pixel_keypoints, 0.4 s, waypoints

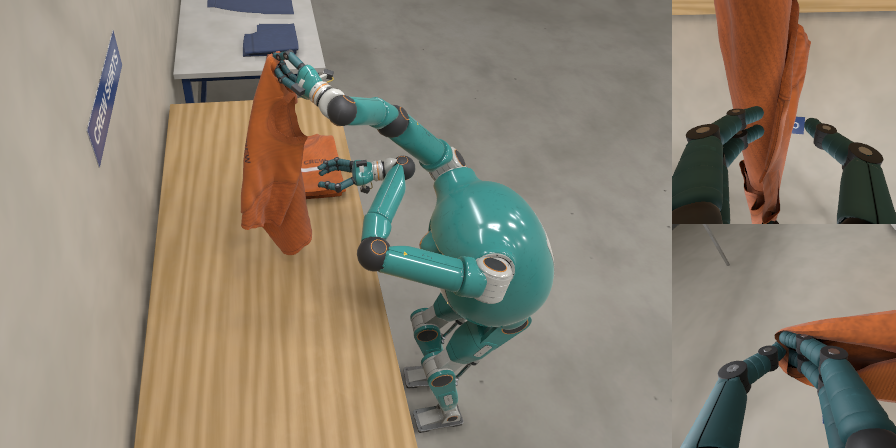R -149 -421 1510, -70 -63 33, -16 59 79, 0, tips 0 -4 145, 12 3 147, -12 5 148. L -37 -139 1750, -99 10 10, 0 72 -70, 45, tips 0 32 145, 12 -30 147, -12 -30 147. Base. Camera 2375, 3 -70 -72

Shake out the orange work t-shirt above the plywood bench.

R473291500441248500441257500t500529480i500476486m500474485 L520424501480440503480421499t500495500i500505500m500505500 B500500500
